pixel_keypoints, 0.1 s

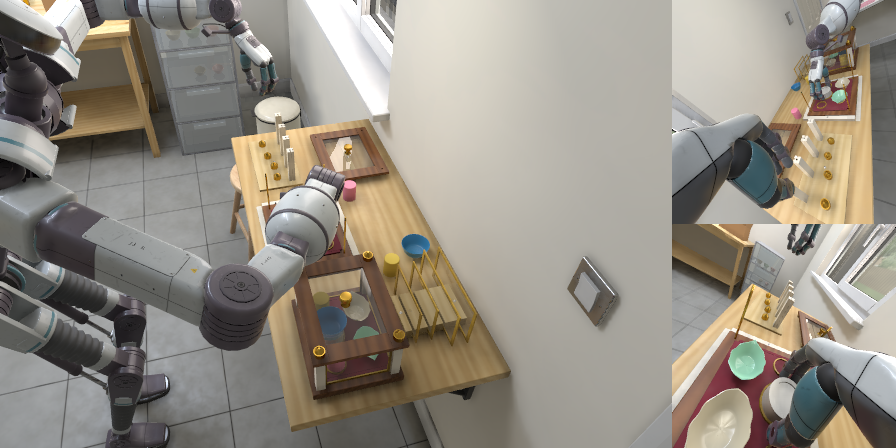R -54 -12 1469, -2 72 69, 0 -69 72, 70, tips 21 12 153, 34 103 154, 9 103 154. L -245 -437 1644, -1 72 69, -86 -35 36, 17, tips 21 -39 154, 34 -76 155, 9 -76 155. Base. Camera 1067, 1 -72 -70

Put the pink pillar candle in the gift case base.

R480444500480510498481474502t500497500i500503500m500503500 L419242500417292501429298499t500500500i500501500m500500500 B500500500
